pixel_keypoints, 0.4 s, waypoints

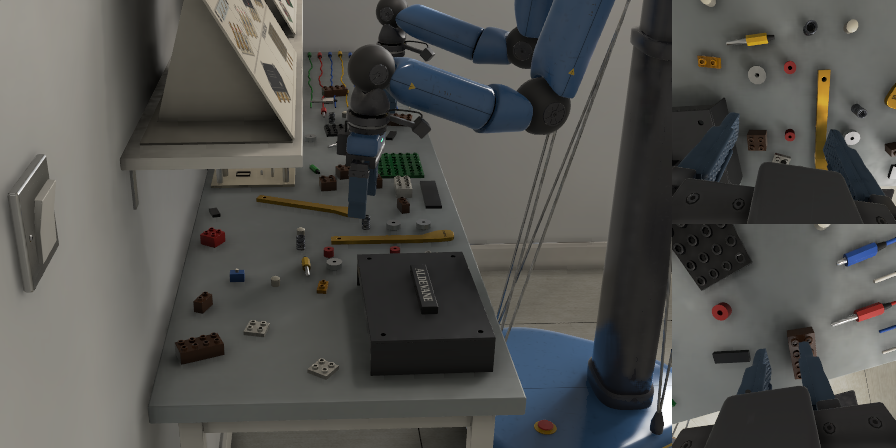R 129 -282 2198, 0 91 42, 15 -41 90, 32. L 44 -42 1547, -5 91 41, 20 -40 90, 92. Base. Camera 1505, -1 -91 -42

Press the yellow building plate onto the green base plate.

R563250509561328509563318509 L519376463520476442501484488 B500500500
